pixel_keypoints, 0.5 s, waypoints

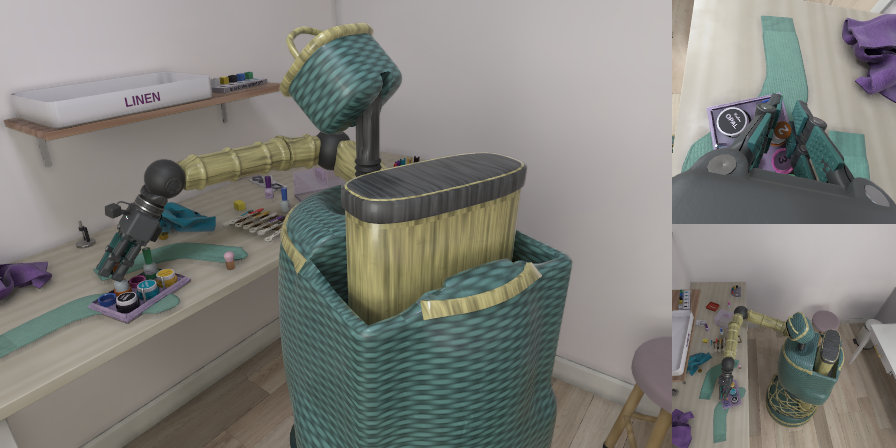R -496 98 1082, -51 86 2, -53 -33 78, 17. Base. Camera 597, -4 -91 -42

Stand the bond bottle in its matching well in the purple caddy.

R304496500280572495275558506 B500500500
